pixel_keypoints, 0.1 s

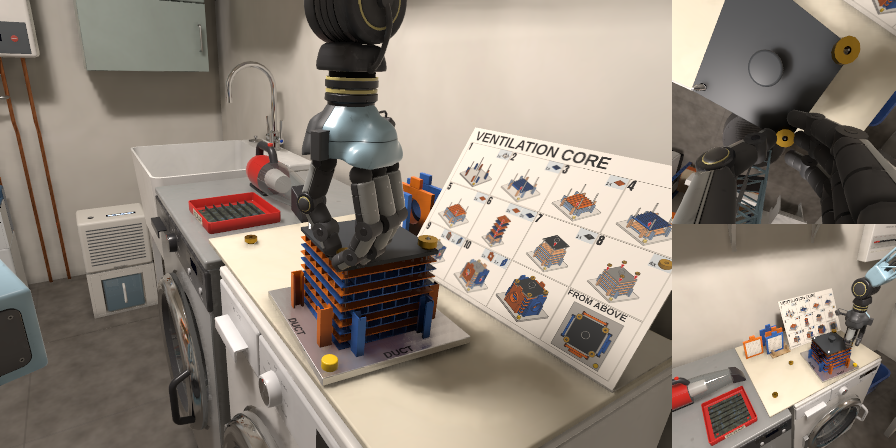R 13 26 562, -2 93 36, 81 23 -54, 21, tips 0 -22 176, 30 12 176, 0 22 179, -30 13 176. Base. Camera 402, 3 -93 -36

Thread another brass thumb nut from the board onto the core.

R511391502503523501514535503t500509497i500500500m500487496r500500500 B500500500
